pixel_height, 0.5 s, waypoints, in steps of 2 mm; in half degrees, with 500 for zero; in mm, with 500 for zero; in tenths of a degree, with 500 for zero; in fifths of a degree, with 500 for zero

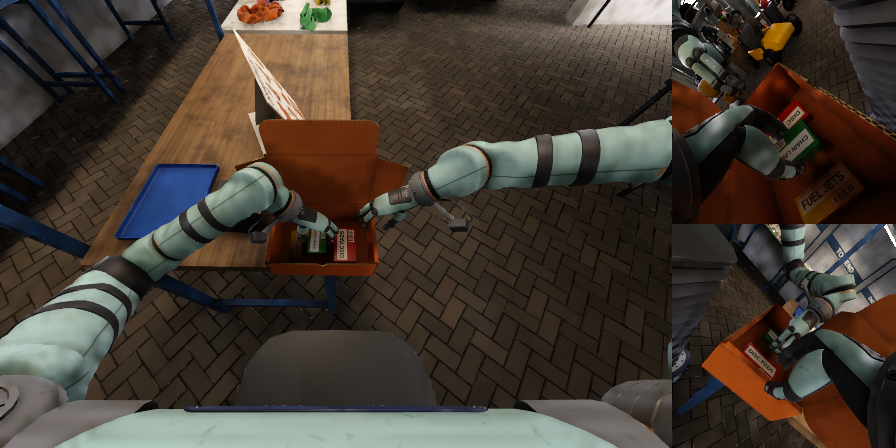R 90 424 252, -14 99 0, -99 -14 1, 29, tips 13 18 104, 18 60 105, 4 60 105. L -45 487 252, 0 100 0, -100 0 1, 40, tips 12 -13 104, 18 -65 105, 4 -66 105. Base. Head 0 50. Camera 1335, 0 86 52, 100 0 0

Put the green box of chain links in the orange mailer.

R376225456500500500501t499500500i500501500m500500500 L317243409501500500502t500502500i500499500m500499500 B500500500
